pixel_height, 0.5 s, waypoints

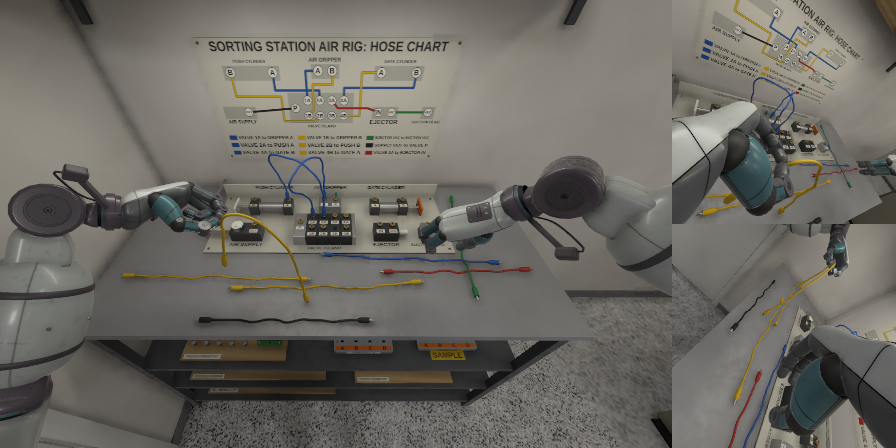R 257 469 402, 6 93 35, -100 3 8, 44, tips 21 26 153, 34 90 155, 9 90 154. L -235 386 391, 87 46 -18, -11 -16 -98, 0, tips 24 -47 134, 28 -65 136, 9 -56 79. Base. Head 0 45. Camera 665, 0 71 71, 100 0 0

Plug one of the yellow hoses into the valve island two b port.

R418245165501500500501t500500500i500500500m500500500 L272203313496500485500t504478486i505522484m500500500 B500500500
